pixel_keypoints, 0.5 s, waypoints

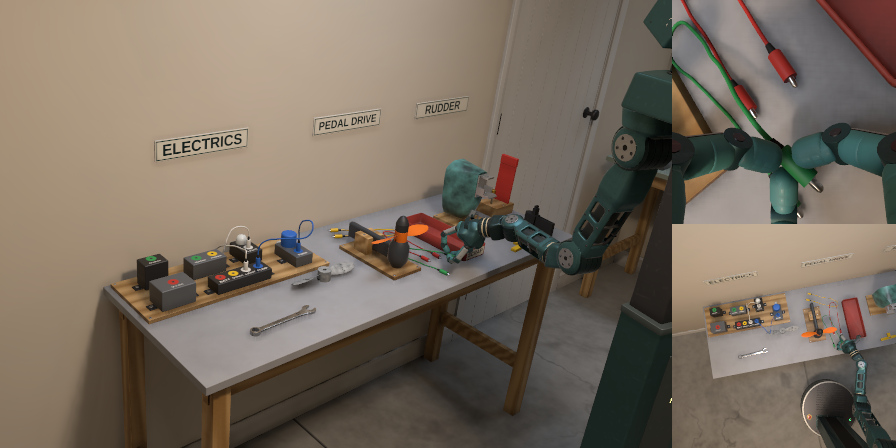R 350 98 2148, -53 60 60, 65 74 -16, 10, tips 0 -11 136, 13 7 137, -12 7 137. Base. Camera 1773, 9 -91 -41

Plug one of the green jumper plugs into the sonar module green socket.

R662438467630460472634468476t500505496i487494491m512495491
